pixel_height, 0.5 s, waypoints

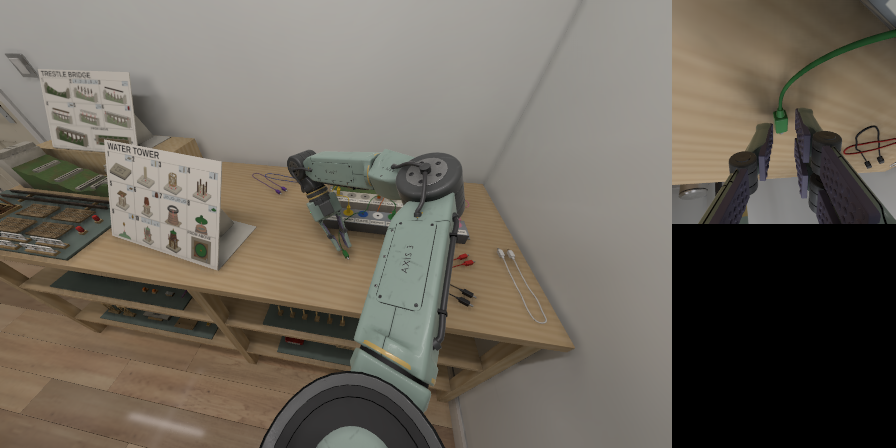R 16 493 449, 42 80 -44, 89 -25 39, 18. Base. Camera 532, 0 68 73, 100 0 0

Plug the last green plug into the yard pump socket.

R342247024500500500500 B500500500
